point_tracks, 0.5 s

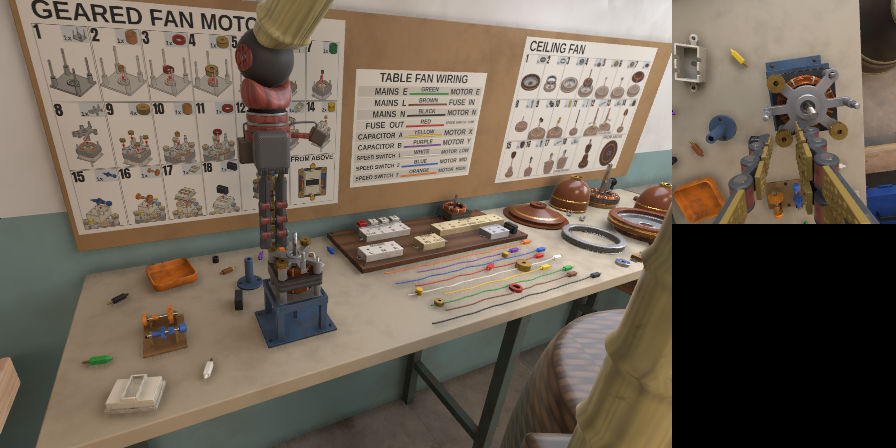R -112 15 645, -4 91 40, 32 39 -86, 25. Camera 459, 4 -91 -41
0: (268.2, 163.9, 0.597)
1: (268.4, 226.2, 0.664)
2: (272.8, 236.8, 0.626)

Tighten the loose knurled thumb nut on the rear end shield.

0: (268.5, 168.6, 0.600)
1: (262.4, 234.0, 0.651)
2: (279.3, 236.6, 0.645)
